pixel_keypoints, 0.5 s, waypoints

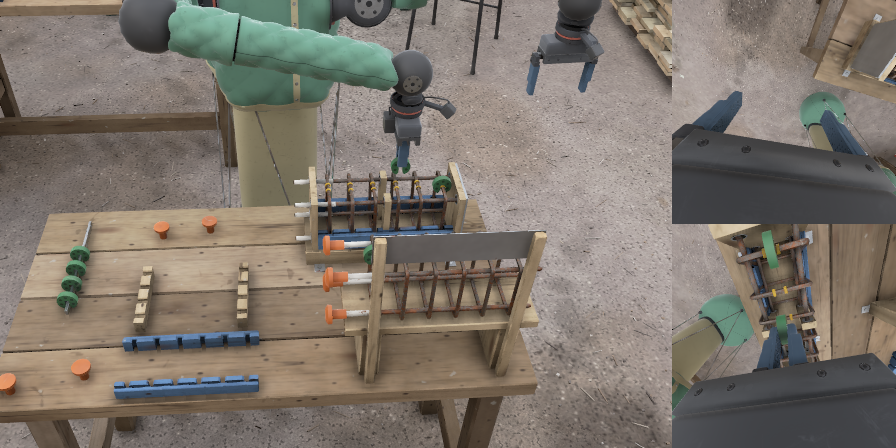R 141 -141 1507, -2 74 68, 8 68 -73, 11. L 492 -305 1562, -2 73 68, -99 7 -10, 110. Base. Camera 1154, 2 -74 -68

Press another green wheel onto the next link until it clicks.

R588340510582405507583414512 L731222500 B500500500
